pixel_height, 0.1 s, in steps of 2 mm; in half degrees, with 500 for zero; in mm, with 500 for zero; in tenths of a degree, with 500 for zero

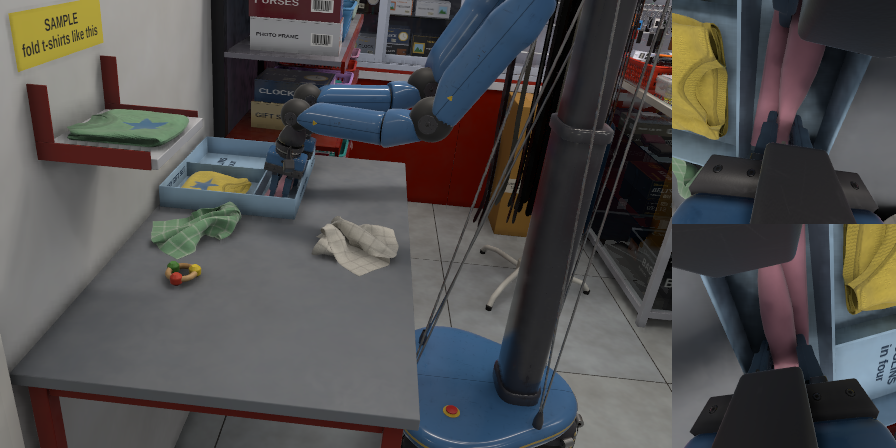R -90 596 1511, -19 98 -6, -98 -19 10, 35. L -106 598 1390, -18 98 10, 98 18 -9, 21. Base. Camera 1443, 3 43 90, 100 -7 0

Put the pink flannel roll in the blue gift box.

R288178422500499497495 L277195421500499497495 B500500500
